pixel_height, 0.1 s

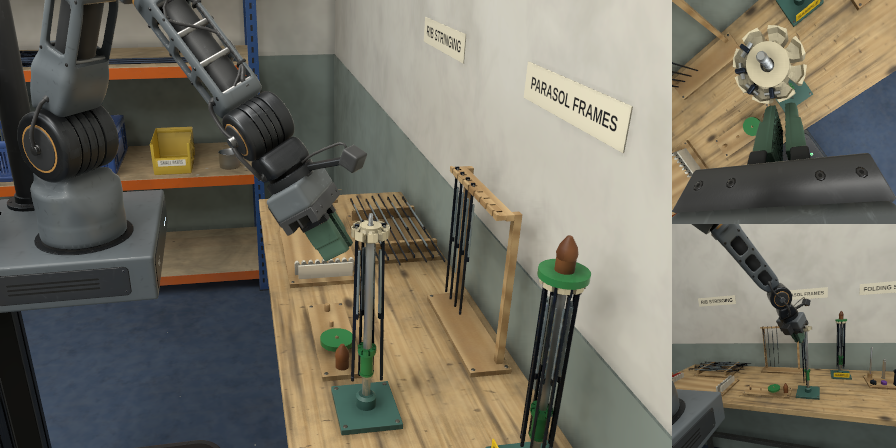R 0 389 799, 53 83 -17, -30 0 -95, 8. Camera 654, 0 41 91, 100 0 0

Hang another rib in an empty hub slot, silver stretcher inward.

R336236265500495500506
